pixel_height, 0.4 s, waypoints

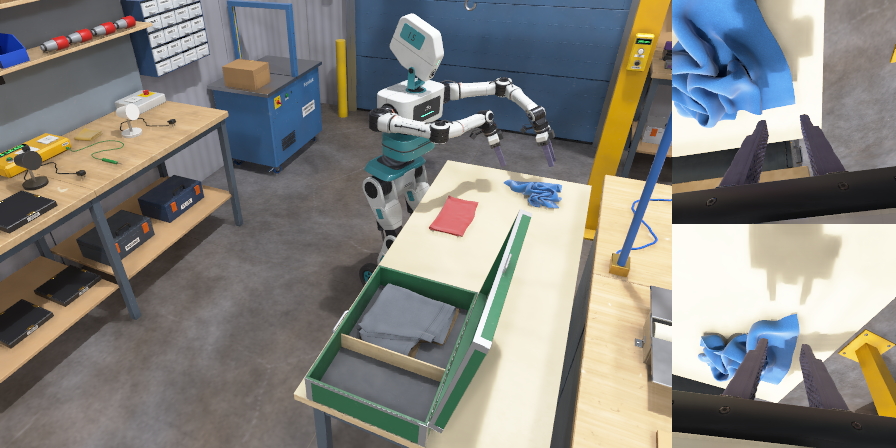R 778 1182 2207, 43 90 -6, 13 0 99, 44. L 1014 1182 2185, 39 90 -20, 46 0 89, 44. Base. Camera 1319, -2 57 82, 100 4 0

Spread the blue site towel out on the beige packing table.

R501165110 L550166110500500500500 B500500500
